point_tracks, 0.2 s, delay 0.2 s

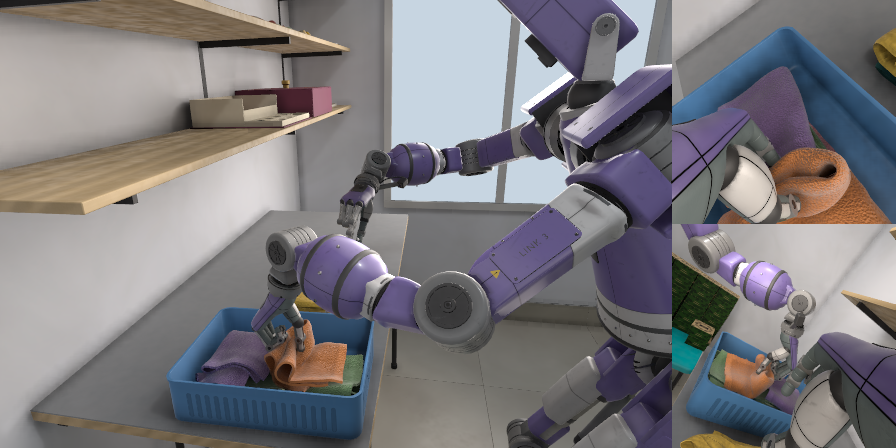R 45 33 1026, -15 99 -5, -41 -11 -90, 27, tips 15 18 124, 15 77 126, 7 43 75, -10 40 66. L -83 237 830, 41 87 27, 89 -31 -34, 6, tips 15 -32 124, 16 -62 125, 6 -43 69, -10 -40 62. Base. Camera 569, -3 -95 -32
0: (361.3, 187.1, 1.032)
1: (357.5, 237.6, 1.047)
2: (350.1, 236.0, 1.004)
3: (0.015, 0.018, 0.124)
4: (0.015, 0.077, 0.126)
5: (0.007, 0.043, 0.075)
6: (-0.010, 0.040, 0.066)
10: (263.2, 294.6, 0.798)
11: (297.3, 344.9, 0.826)
12: (285.9, 347.7, 0.835)
13: (0.015, -0.032, 0.124)
14: (0.016, -0.062, 0.125)
15: (0.006, -0.043, 0.069)
16: (-0.010, -0.040, 0.062)
base: (0.000, 0.000, 0.000)

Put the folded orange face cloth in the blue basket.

0: (361.4, 186.9, 1.032)
1: (357.6, 237.5, 1.047)
2: (350.2, 235.8, 1.004)
3: (0.015, 0.017, 0.124)
10: (266.4, 292.1, 0.795)
11: (299.4, 343.6, 0.824)
12: (280.8, 346.5, 0.837)
13: (0.015, -0.023, 0.124)
14: (0.014, -0.071, 0.125)
15: (0.006, -0.043, 0.072)
16: (-0.010, -0.040, 0.066)
